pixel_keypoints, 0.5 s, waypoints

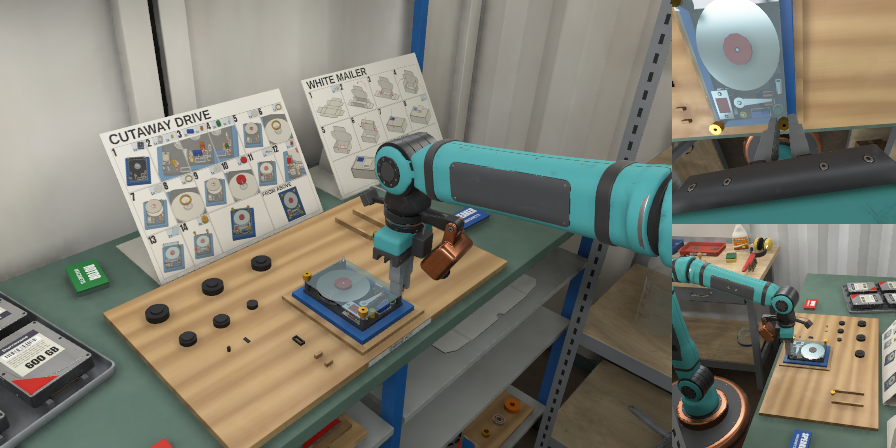R 109 102 956, -1 86 51, 60 -41 69, 14. Base. Camera 647, 1 -86 -51

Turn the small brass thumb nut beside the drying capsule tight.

R567497500554597495571577505 B500500500
